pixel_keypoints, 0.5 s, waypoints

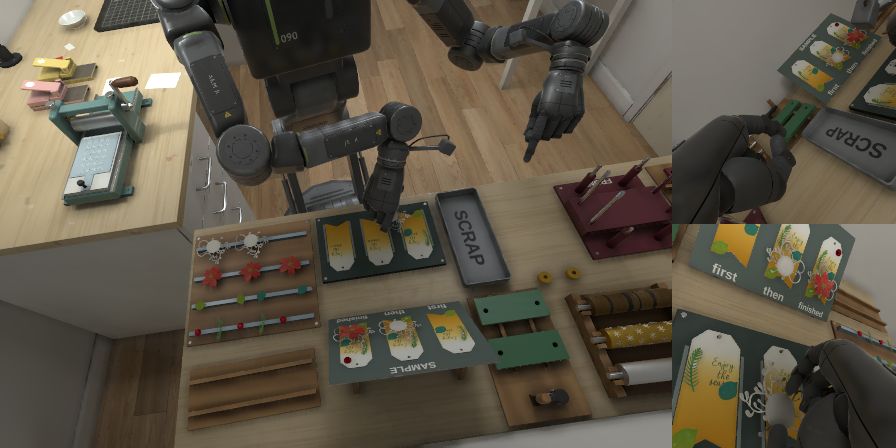R 121 -14 811, 9 50 86, -33 83 -45, 19, tips 17 22 107, 17 69 108, 6 44 68, -10 42 60, -21 40 54. L 411 -170 734, 0 71 70, 32 -67 67, 0, tips 33 -78 94, 29 -110 122, 6 -40 64, -10 -38 59, -22 -38 55. Base. Camera 747, -9 -50 -86

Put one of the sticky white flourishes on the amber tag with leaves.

R578448525574484520571501524t500501499i501497499m500500498r500500499l500500499 L720293500t500500500i500500500m500500500r500500500l500500500 B500500500
